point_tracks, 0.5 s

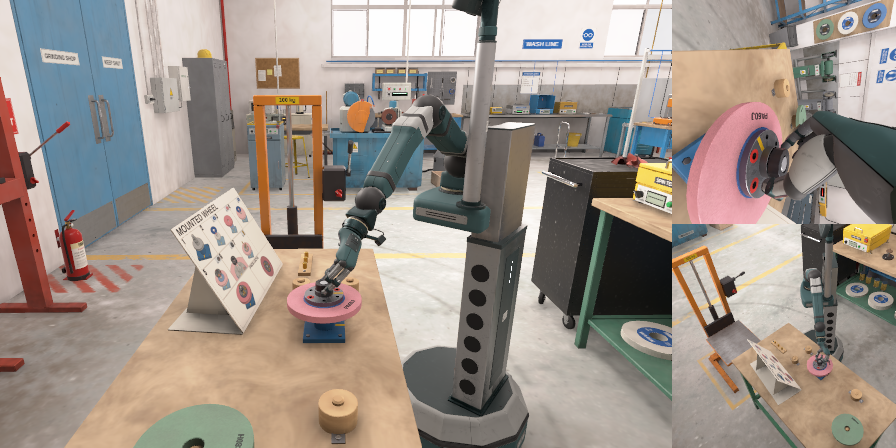R -25 144 1010, -61 76 23, 2 31 -95, 31, tips 15 15 125, 15 79 125, 7 44 74. Base. Camera 572, 0 -95 -31
0: (355.9, 245.9, 0.982)
1: (324.7, 278.7, 1.034)
2: (324.7, 288.3, 0.985)
3: (0.015, 0.015, 0.125)
4: (0.015, 0.079, 0.125)
5: (0.007, 0.044, 0.074)
base: (0.000, 0.000, 0.000)

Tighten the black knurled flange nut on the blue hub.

0: (355.7, 246.1, 0.982)
1: (324.6, 279.9, 1.029)
2: (324.6, 287.4, 0.991)
3: (0.015, 0.023, 0.125)
4: (0.015, 0.070, 0.125)
